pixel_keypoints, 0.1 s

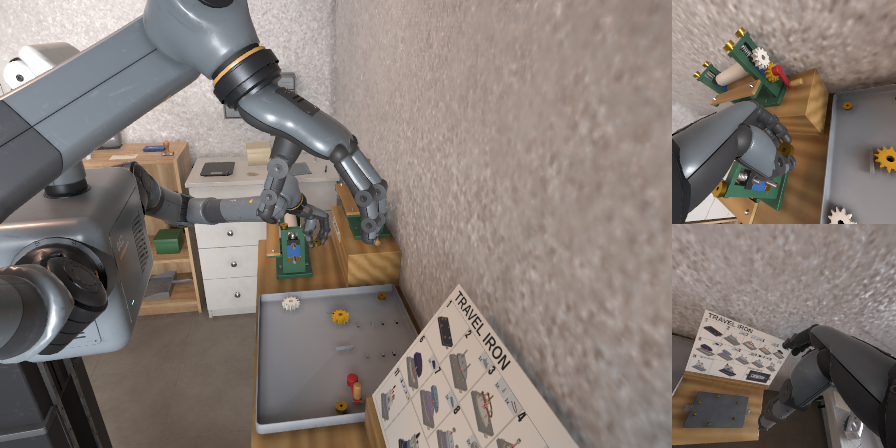R -19 -12 445, -1 90 44, 98 10 -18, 96, tips 17 -13 122, 29 106 123, 6 107 125, -18 107 121. L -57 51 1219, 0 90 44, -66 33 -68, 18, tips 17 -30 123, 25 -64 124, 6 -64 124, -14 -42 57. Base. Camera 775, 1 -90 -44

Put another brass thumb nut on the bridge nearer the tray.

R481310499t500500500r500500500 L473450530471508532475503525t502488497i499506498m500505498r500500500 B500500500
